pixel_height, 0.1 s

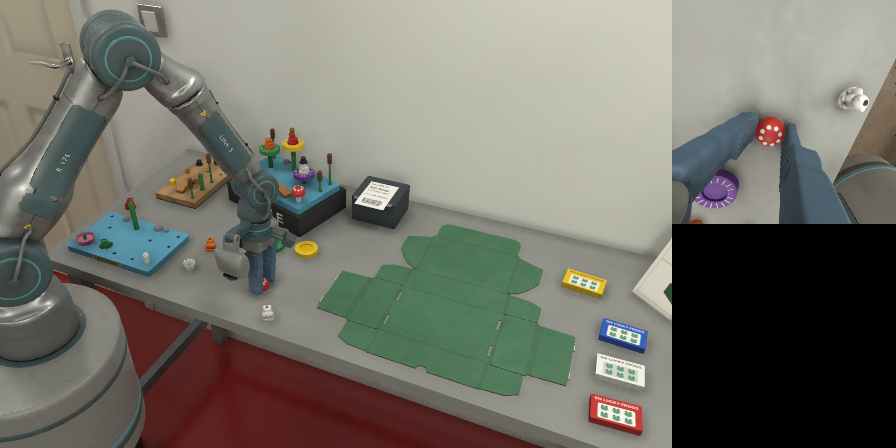R -181 888 1025, -5 99 -11, -42 -12 -90, 33. Base. Camera 901, 0 57 82, 100 1 0

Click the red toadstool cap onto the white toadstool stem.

R256282023500500500467 B500500500
